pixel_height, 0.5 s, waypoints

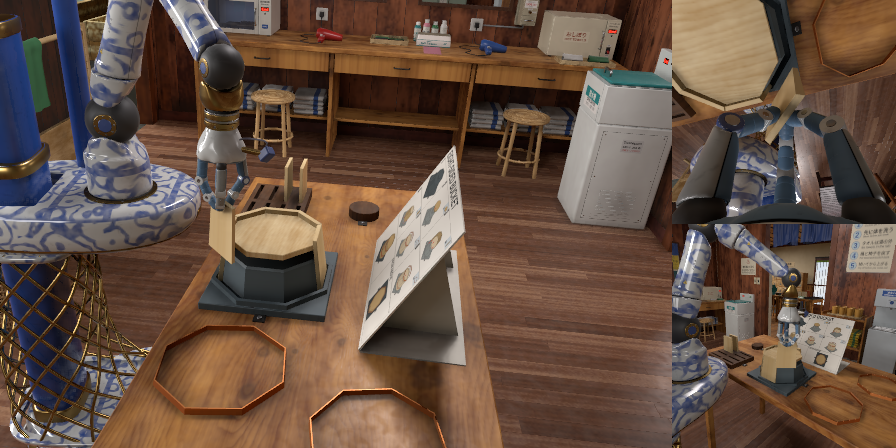R -189 471 987, -4 100 -1, -77 -4 -63, 3, tips 0 -13 145, 5 6 143, -5 6 144. Base. Camera 684, 2 45 89, 100 -5 0

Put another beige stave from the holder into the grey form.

R222244126507501487514t500523486i478485481m524483478
